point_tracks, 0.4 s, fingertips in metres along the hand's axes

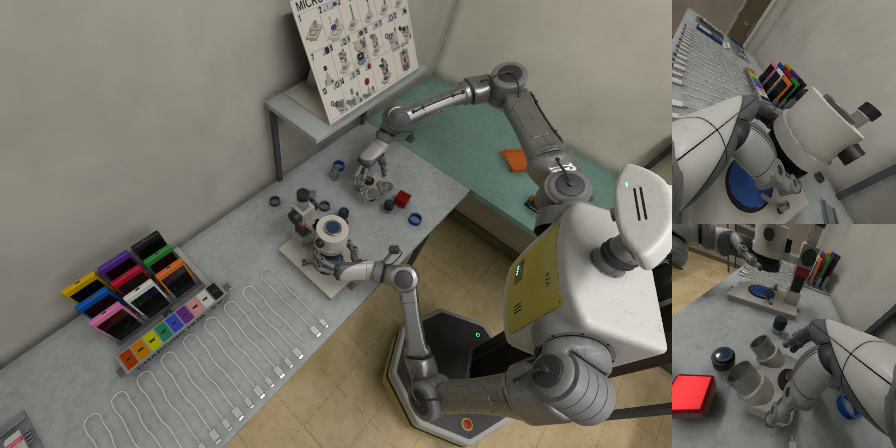R 132 -156 1225, 7 73 69, -83 43 -37, 104, tips 9 -10 133, 25 112 135, 7 113 136, -11 43 71. L -18 67 998, -56 -58 59, 82 -45 34, 80, tips 10 0 134, 26 -96 136, 7 -97 135, -11 -45 61. Base. Camera 995, 7 -55 -83
0: (371.6, 150.9, 1.143)
1: (384.6, 173.4, 1.248)
2: (357.7, 186.4, 1.202)
3 thumb: (0.009, -0.010, 0.133)
4 index: (0.025, 0.112, 0.135)
5 middle: (0.007, 0.113, 0.136)
6 ring: (-0.011, 0.043, 0.071)
10: (353.1, 273.0, 0.927)
11: (342.8, 238.0, 1.015)
12: (314.5, 254.1, 0.981)
13 thumb: (0.010, 0.000, 0.134)
14 index: (0.026, -0.096, 0.136)
15 middle: (0.007, -0.097, 0.135)
16 ring: (-0.011, -0.045, 0.061)
base: (0.000, 0.000, 0.000)

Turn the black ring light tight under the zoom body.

0: (371.6, 151.0, 1.142)
1: (384.6, 173.5, 1.247)
2: (357.8, 186.5, 1.202)
3 thumb: (0.008, -0.009, 0.133)
4 index: (0.026, 0.112, 0.135)
10: (341.7, 277.2, 0.915)
11: (346.4, 241.1, 1.010)
12: (309.4, 250.6, 0.984)
13 thumb: (0.009, 0.006, 0.134)
14 index: (0.026, -0.105, 0.136)
15 middle: (0.007, -0.105, 0.135)
16 ring: (-0.011, -0.044, 0.066)
